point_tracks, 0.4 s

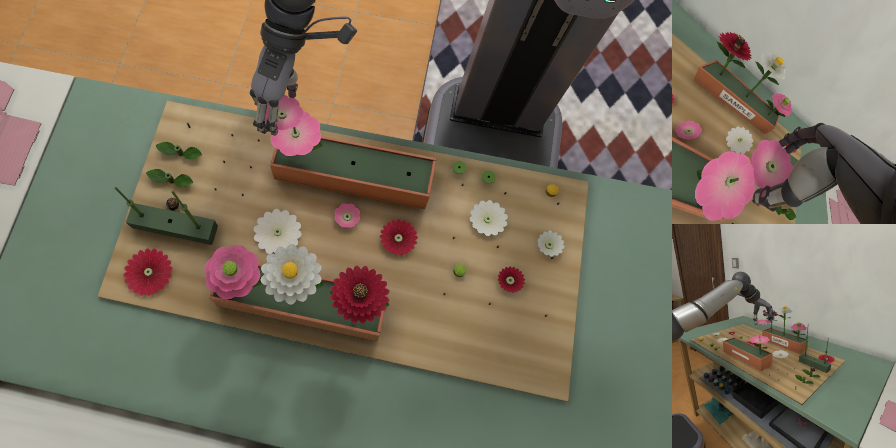R -88 -182 951, 2 34 94, -46 84 -29, 60, tips 12 4 105, 20 76 106, 5 76 105, -9 35 50. Base. Camera 1859, -1 -32 -95
0: (271.4, 64.9, 0.838)
1: (292.2, 89.9, 0.962)
2: (267.9, 128.7, 0.939)
3: (0.012, 0.004, 0.105)
4: (0.020, 0.076, 0.106)
5: (0.005, 0.076, 0.105)
6: (-0.009, 0.035, 0.050)
base: (0.000, 0.000, 0.000)

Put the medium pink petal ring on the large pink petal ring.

0: (267.9, 65.9, 0.846)
1: (288.3, 91.3, 0.970)
2: (265.2, 128.0, 0.948)
3: (0.012, 0.006, 0.105)
4: (0.020, 0.074, 0.105)
